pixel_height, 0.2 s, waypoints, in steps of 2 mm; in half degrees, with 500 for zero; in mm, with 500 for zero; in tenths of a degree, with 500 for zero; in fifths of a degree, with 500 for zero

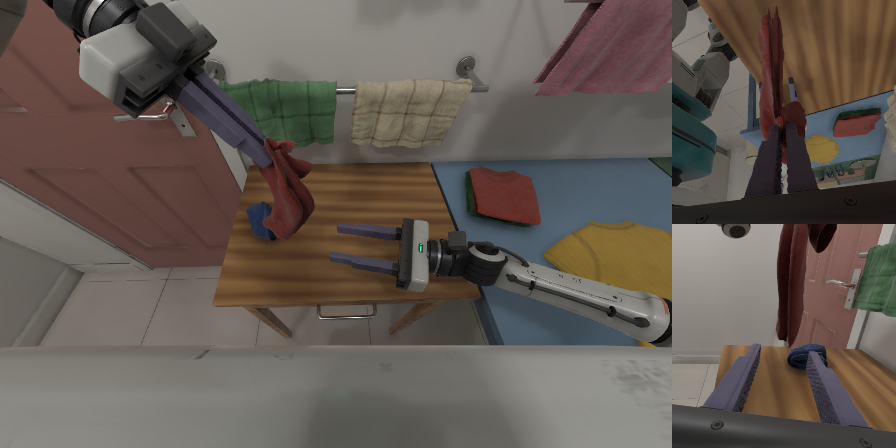R 7 395 222, -97 10 22, 23 0 97, 57. L -99 206 258, 63 77 -14, 22 0 98, 7. Base. Head 0 56. Camera 1327, 0 83 56, 100 0 0

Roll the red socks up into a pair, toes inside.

R333240468500500500503 L261149563499500496499 B500500500 E500499
